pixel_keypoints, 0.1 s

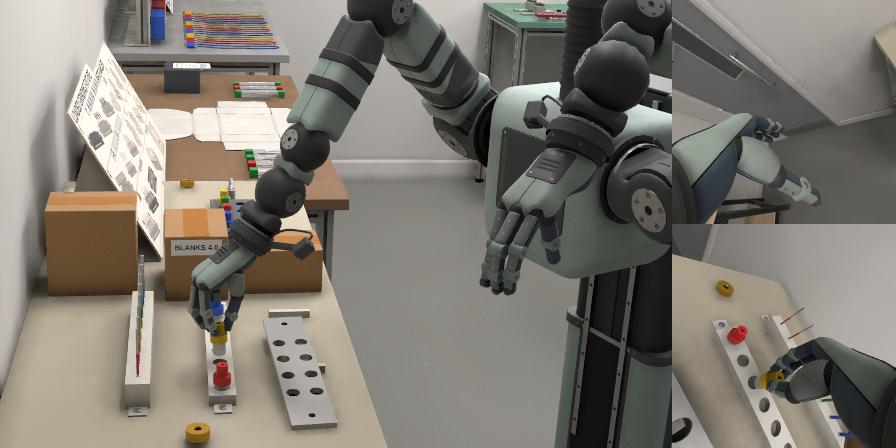R -162 139 1546, -3 94 33, -89 13 -44, 8, tips 13 28 105, 21 48 106, 5 49 105, -8 35 50. L 181 41 1082, -4 94 33, 72 -21 66, 81, tips 13 10 103, 18 -89 104, 3 -89 105, -11 -90 102. Base. Camera 718, 4 -94 -33

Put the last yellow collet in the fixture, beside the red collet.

R381487518389606517376609520t501508498i499495499m500497499r500500500 L697382500 B500500500
